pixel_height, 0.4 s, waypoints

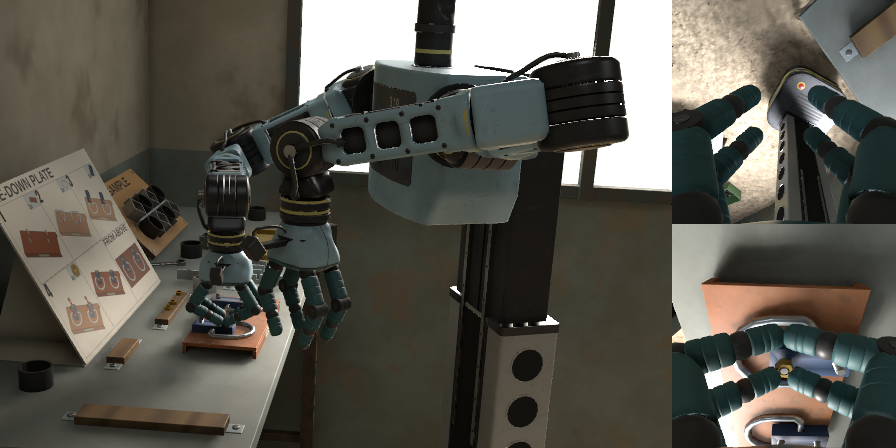R -158 511 1328, 0 100 0, -100 0 5, 0, tips 19 -7 108, 19 7 108, -19 10 110, -19 -10 110. L -25 375 986, 1 100 -1, -70 1 72, 33, tips 19 25 131, 19 -25 131, -19 -25 131, -19 25 131. Base. Camera 546, 1 24 97, 100 -4 0

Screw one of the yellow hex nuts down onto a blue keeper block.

R216324034500605500500t500500500i500499501m500496498r500504497 L300326170500500500501t500500500i500500500m500499500r500500500 B500500500
